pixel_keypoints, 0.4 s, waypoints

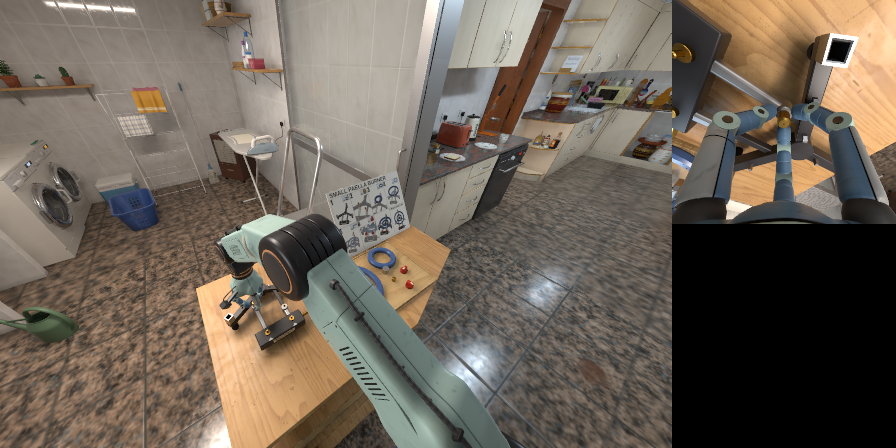R -273 263 746, 0 81 59, -67 -43 60, 21, tips 0 -19 147, 16 9 147, -16 9 146. Base. Camera 713, 0 -81 -59

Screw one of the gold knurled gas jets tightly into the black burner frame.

R409581500422616517413616484t500500500i500500500m500500500 B500500500
